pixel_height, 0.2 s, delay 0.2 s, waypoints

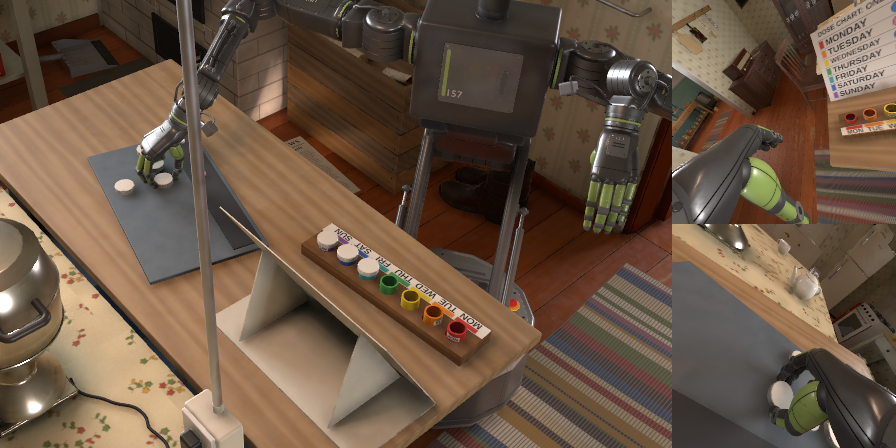R -336 1238 1517, 0 100 1, -89 0 -46, 35, tips 15 22 124, 24 71 125, 6 73 125, -9 40 59, -21 40 54. L 493 977 1163, 0 100 0, 26 0 96, 96, tips 15 12 123, 21 -106 124, 4 -106 125, -13 -107 122, -28 -104 102. Base. Camera 1262, 3 67 74, 100 -4 0

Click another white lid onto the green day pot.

R163171043500500500485t502527492i498488497m500485495r500501498l500501497 L592202285500500500500 B500500500
